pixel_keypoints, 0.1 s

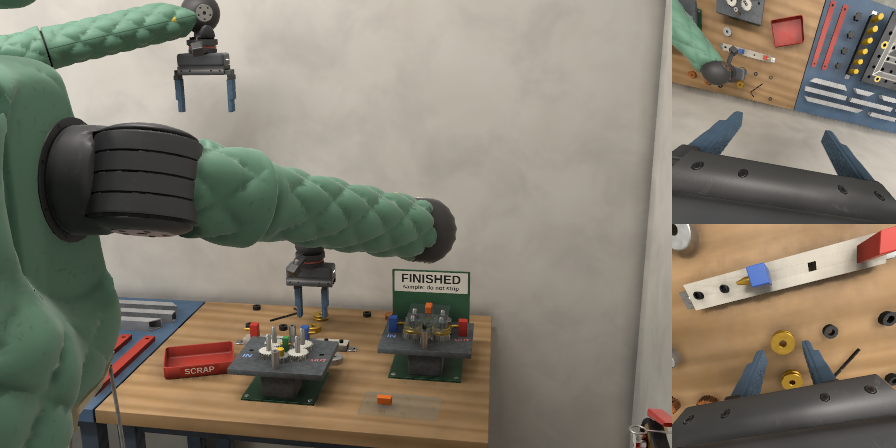R -57 212 1819, 3 97 26, -98 -3 20, 50. L -299 -271 1748, 2 97 26, -98 -3 19, 110. Base. Camera 718, -3 -97 -26

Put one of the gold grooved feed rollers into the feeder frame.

R475568501491640502463638502 L367245500 B500500500
